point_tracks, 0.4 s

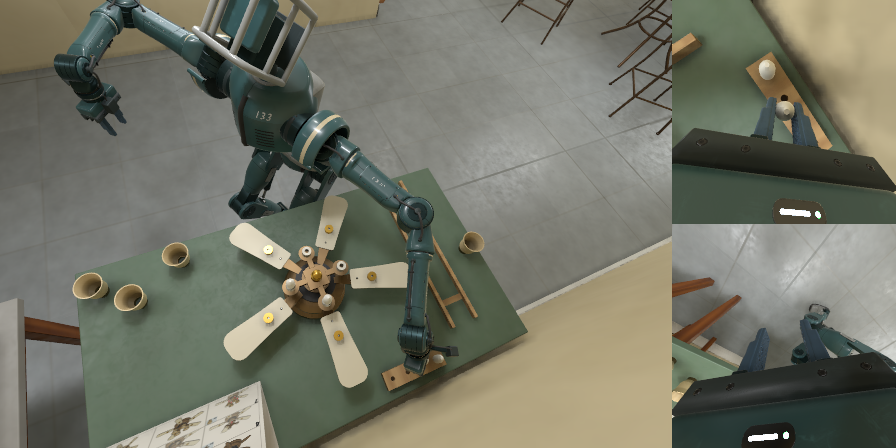R -692 -310 985, -10 42 90, 26 -86 43, 44. L 252 395 902, 32 59 74, -42 79 -45, 22. Base. Camera 1024, 11 -42 -90
0: (93.2, 94.6, 0.877)
1: (110.0, 132.1, 0.971)
2: (121.4, 117.5, 0.999)
10: (417.1, 347.3, 0.813)
11: (420.1, 366.8, 0.893)
12: (424.4, 352.6, 0.912)
base: (0.000, 0.000, 0.000)

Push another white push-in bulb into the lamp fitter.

10: (394.6, 326.2, 0.780)
11: (396.7, 336.6, 0.880)
12: (395.2, 329.2, 0.890)
